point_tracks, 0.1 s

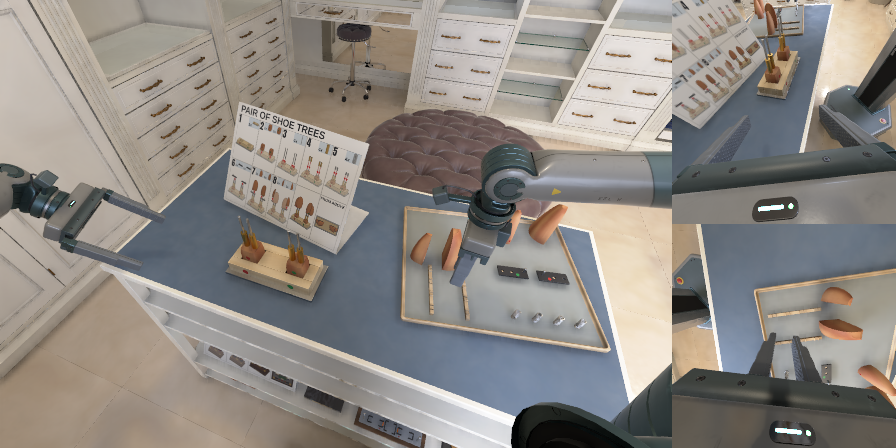R 258 103 668, 0 69 72, 44 -65 62, 30. L -426 36 723, 79 42 46, 2 72 -69, 128. Base. Head -19 46. Camera 681, 0 -69 -72
0: (476.6, 233.9, 0.581)
1: (455.7, 281.2, 0.652)
2: (460.3, 263.3, 0.683)
10: (86.6, 216.3, 0.668)
11: (133.6, 265.3, 0.672)
12: (158.8, 215.9, 0.774)
base: (0.000, 0.000, 0.000)
head: (-0.333, 0.801)

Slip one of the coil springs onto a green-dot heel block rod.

0: (510.7, 246.0, 0.580)
1: (486.3, 292.1, 0.651)
2: (489.8, 273.8, 0.682)
10: (86.7, 216.3, 0.668)
11: (133.6, 265.3, 0.672)
12: (158.9, 215.9, 0.774)
